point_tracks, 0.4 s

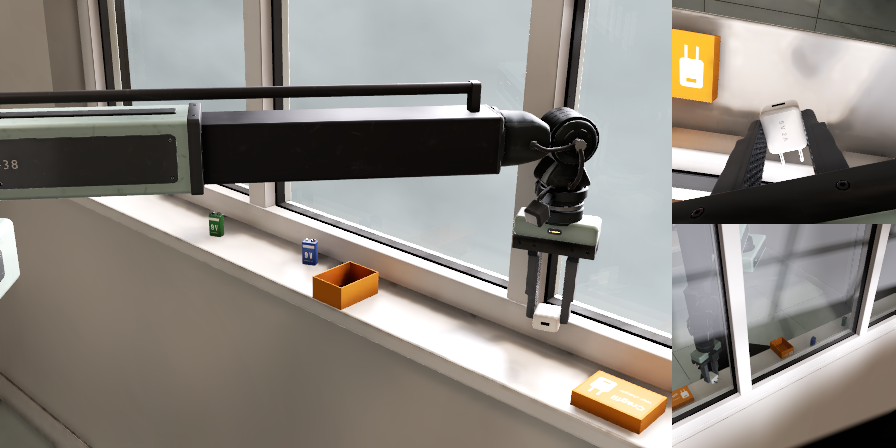R 304 123 1209, 0 93 36, -92 -14 36, 35. Camera 628, 1 -94 -35
0: (555.7, 231.3, 1.166)
1: (567.2, 312.8, 1.199)
2: (528.1, 305.9, 1.219)

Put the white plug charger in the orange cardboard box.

0: (519.3, 224.9, 1.190)
1: (529.5, 305.1, 1.223)
2: (495.7, 298.2, 1.244)
